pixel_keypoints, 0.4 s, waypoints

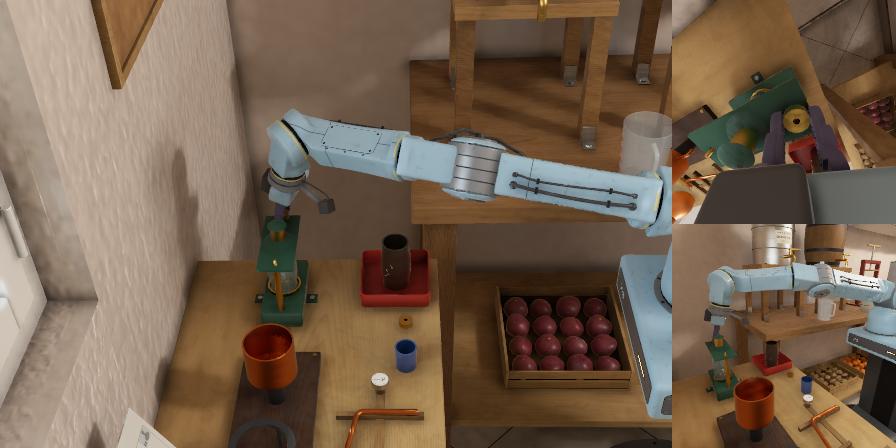R -107 -14 1723, -17 71 68, 33 -61 72, 25. Camera 1224, -6 -78 -62

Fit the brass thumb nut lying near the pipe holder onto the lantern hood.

R450418497436485509445482495
